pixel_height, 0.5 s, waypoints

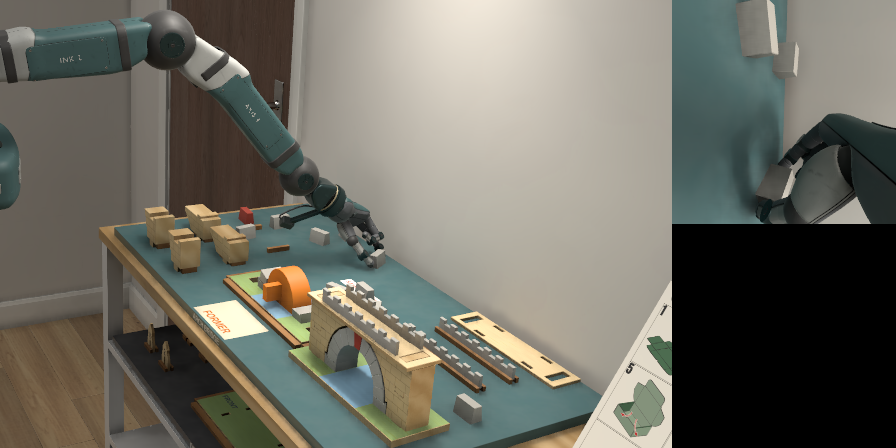R 127 697 1722, 56 78 -29, 45 0 89, 24, tips 15 20 125, 15 73 126, 6 43 74. Base. Camera 732, 2 35 94, 100 -7 0

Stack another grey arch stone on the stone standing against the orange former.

R374255035500499499484t501504499i501494498m500500497 B500500500
